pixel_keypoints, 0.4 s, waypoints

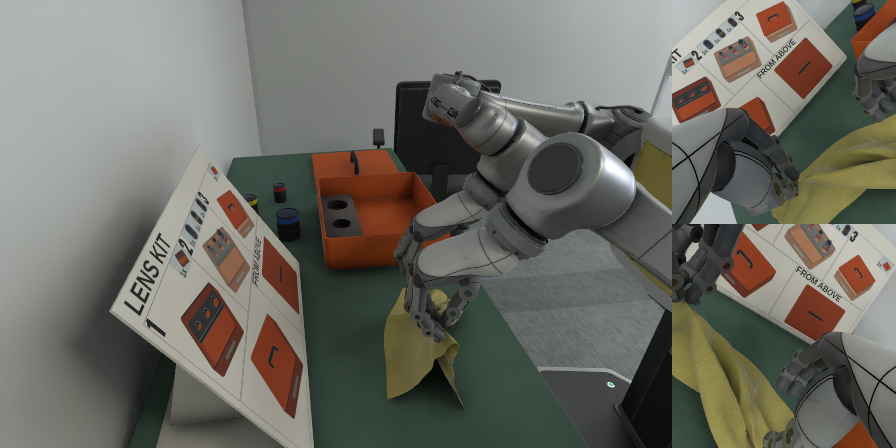R 163 87 676, 3 87 49, -100 0 7, 47, tips 14 20 134, 25 82 135, 6 84 135, -11 83 132. L 136 123 525, 5 87 49, 98 5 -20, 0, tips 18 -47 133, 26 -60 135, 6 -58 135, -11 -54 131. Base. Camera 1300, -3 -87 -49

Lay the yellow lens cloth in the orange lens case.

R608491489619587488584585494t500504500i500494500m500496500r500495500 L611521499614642495595637501t500494498i499506498m500500500r500500500 B500500500
